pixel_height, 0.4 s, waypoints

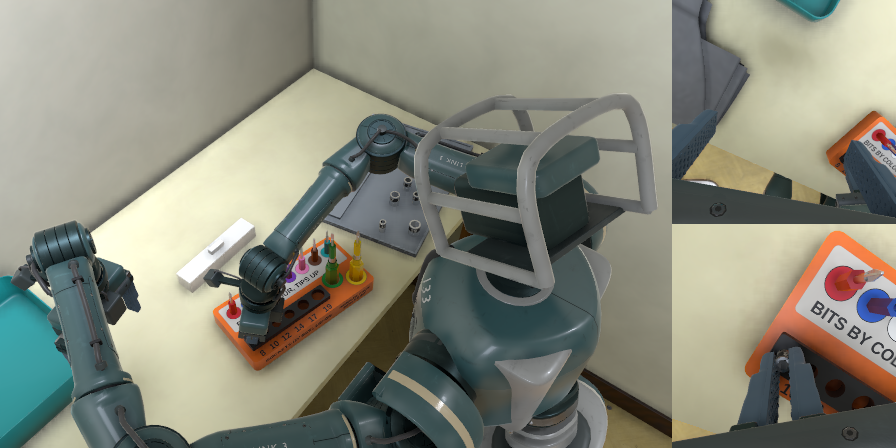R -148 994 592, -17 99 1, 7 0 100, 10. L -337 809 477, 0 100 0, 37 0 93, 110. Base. Camera 1060, 0 76 66, 100 -1 0

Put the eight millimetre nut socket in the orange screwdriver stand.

R253333063500500500511 L109335251 B500500500
